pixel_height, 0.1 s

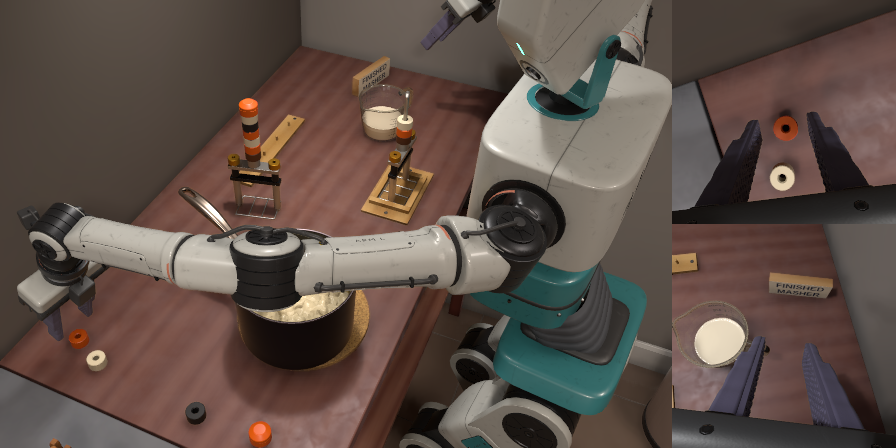R 216 729 1331, -41 83 38, 67 0 74, 40. L -426 881 686, -25 95 18, 57 0 82, 48. Base. Camera 941, 0 69 72, 100 0 0

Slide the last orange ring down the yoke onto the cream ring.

R434037212 L070321050500498500500 B500500500
